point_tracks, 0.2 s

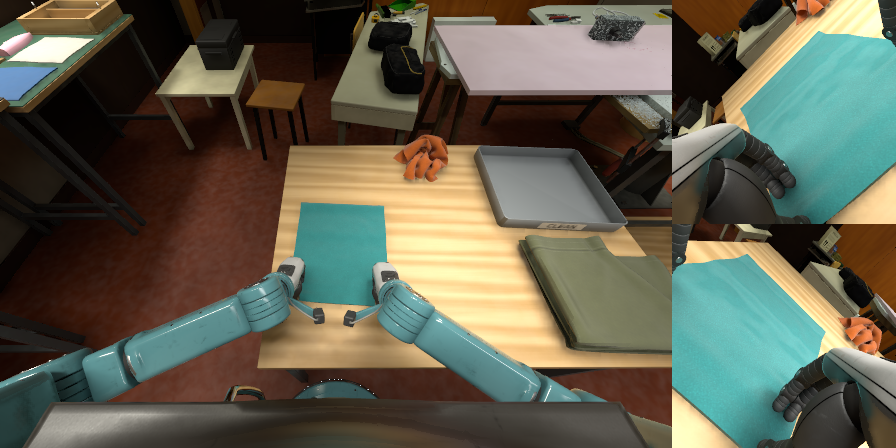R 100 162 631, 1 57 82, 6 -82 57, 29, tips 15 25 124, 21 69 125, 4 70 125. L -92 153 639, 0 58 82, -6 81 -58, 29, tips 15 -25 124, 21 -69 125, 4 -69 126. Base. Head 0 55. Camera 1353, 0 -57 -82
0: (384.6, 269.7, 0.533)
1: (377.5, 301.8, 0.617)
2: (376.9, 281.7, 0.645)
3: (0.015, 0.025, 0.124)
4: (0.021, 0.069, 0.125)
5: (0.004, 0.070, 0.125)
10: (289.8, 264.1, 0.541)
11: (295.1, 296.6, 0.625)
12: (298.0, 277.1, 0.654)
13: (0.015, -0.025, 0.124)
14: (0.021, -0.069, 0.125)
15: (0.004, -0.069, 0.126)
base: (0.000, 0.000, 0.000)
head: (0.000, 0.961)

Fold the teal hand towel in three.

0: (384.1, 271.5, 0.539)
1: (377.0, 303.0, 0.623)
2: (376.5, 282.8, 0.652)
3: (0.015, 0.024, 0.124)
10: (290.2, 265.3, 0.548)
11: (295.4, 297.3, 0.631)
12: (298.4, 277.7, 0.660)
13: (0.015, -0.024, 0.124)
15: (0.004, -0.069, 0.125)
head: (-0.002, 0.960)
